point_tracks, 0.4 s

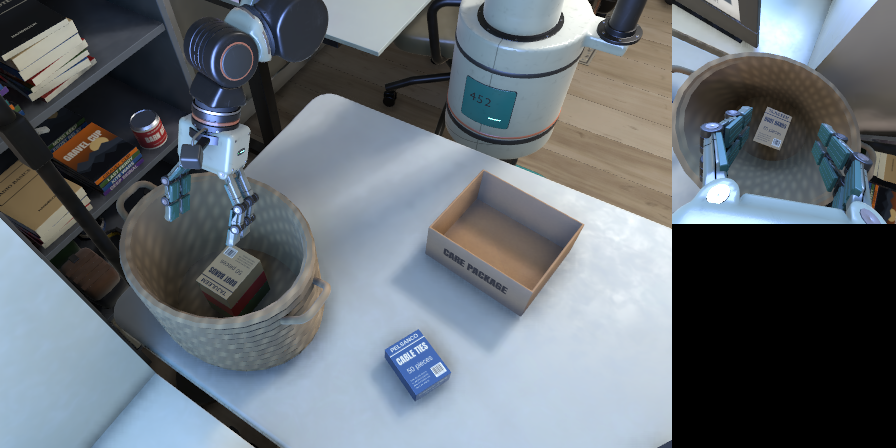R -193 -6 788, -19 83 52, -91 -35 23, 94. Camera 1616, -7 -58 -81
0: (212.5, 146.8, 0.726)
1: (239.4, 232.6, 0.775)
2: (175.0, 206.2, 0.801)

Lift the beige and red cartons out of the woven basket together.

0: (218.7, 189.5, 0.784)
1: (240.8, 269.0, 0.827)
2: (188.6, 238.0, 0.869)
